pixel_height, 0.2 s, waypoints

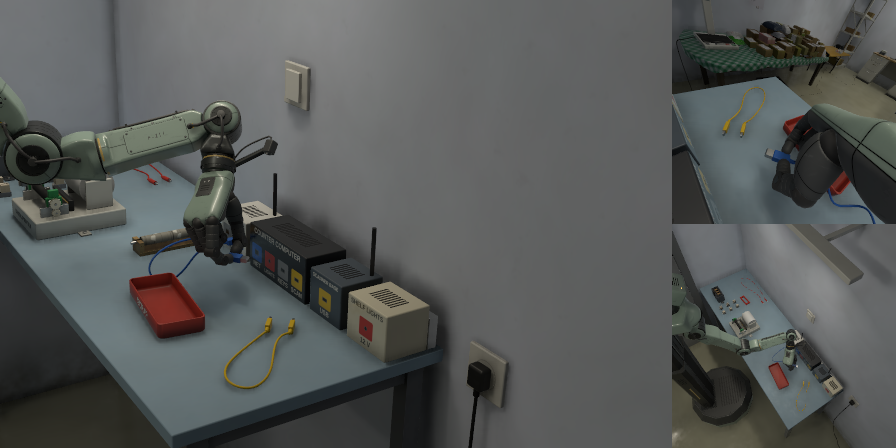R -165 667 1514, 30 95 -7, -44 7 -90, 2, tips 22 40 129, 24 69 132, 8 54 76, -14 51 68. Base. Camera 747, 1 36 93, 100 -4 0

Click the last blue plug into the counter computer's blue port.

R233251091501482501498t505529482i507473480m500500500r500500500 B500500500
